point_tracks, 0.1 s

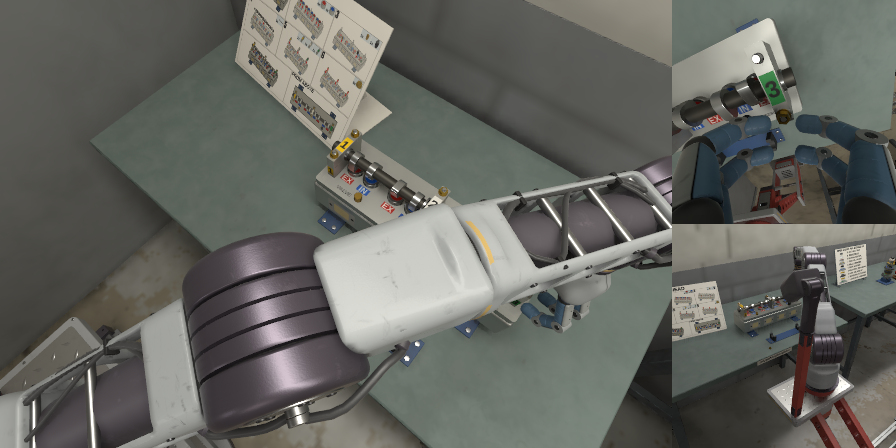R 286 106 578, -10 48 87, 50 78 -37, 23, tips 19 -20 131, 18 20 131, -18 19 130, -18 -19 130. Base. Camera 1639, -1 -42 -91
0: (573.2, 261.5, 0.474)
1: (512.4, 280.8, 0.586)
2: (531.9, 304.8, 0.570)
3: (0.019, -0.020, 0.131)
4: (0.018, 0.020, 0.131)
5: (-0.018, 0.019, 0.130)
6: (-0.018, -0.019, 0.130)
base: (0.000, 0.000, 0.000)

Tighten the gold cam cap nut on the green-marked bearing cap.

0: (574.5, 261.6, 0.474)
1: (513.9, 290.2, 0.580)
2: (541.8, 304.1, 0.570)
4: (0.018, 0.019, 0.131)
